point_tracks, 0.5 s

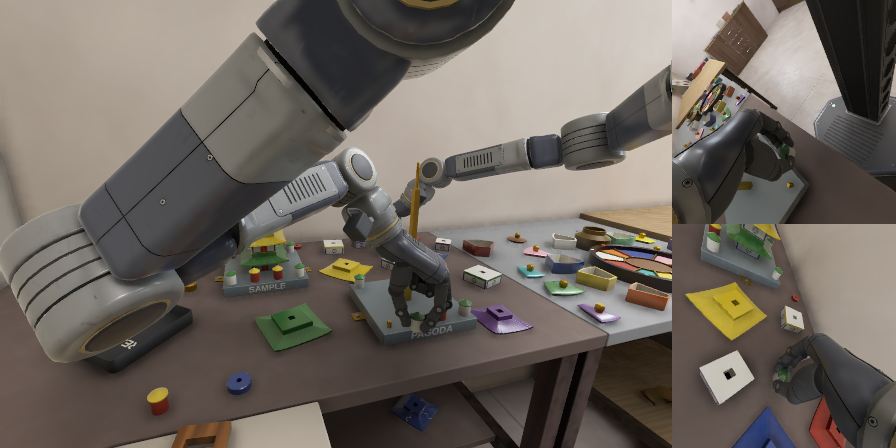R 132 66 870, -1 96 29, -95 -10 31, 11, tips 15 33 124, 24 56 126, 6 61 125, -10 43 56, -22 42 51. L 121 143 482, -1 95 30, -99 -5 14, 11, tips 15 -33 124, 24 -58 125, 6 -59 125, -10 -41 57, -22 -41 52. Camera 334, 1 -96 -29
0: (386.1, 204.1, 0.835)
1: (389.4, 248.0, 0.865)
2: (378.1, 246.6, 0.875)
3: (0.015, 0.033, 0.124)
4: (0.024, 0.056, 0.126)
5: (0.006, 0.061, 0.125)
6: (-0.010, 0.043, 0.056)
7: (-0.022, 0.042, 0.051)
10: (423.0, 243.8, 0.446)
11: (405.5, 317.6, 0.484)
12: (426.4, 319.5, 0.479)
13: (0.015, -0.033, 0.124)
14: (0.024, -0.058, 0.125)
15: (0.006, -0.059, 0.125)
16: (-0.010, -0.041, 0.057)
17: (-0.022, -0.041, 0.052)

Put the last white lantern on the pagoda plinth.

0: (386.0, 204.2, 0.835)
1: (387.3, 247.8, 0.867)
2: (380.0, 246.8, 0.873)
3: (0.016, 0.048, 0.120)
4: (0.022, 0.049, 0.123)
5: (0.006, 0.053, 0.121)
6: (-0.010, 0.042, 0.056)
10: (393.8, 235.2, 0.478)
11: (382.9, 305.4, 0.515)
12: (395.5, 306.5, 0.512)
13: (0.016, -0.046, 0.120)
14: (0.023, -0.051, 0.123)
15: (0.005, -0.052, 0.122)
16: (-0.010, -0.043, 0.056)
17: (-0.021, -0.041, 0.052)
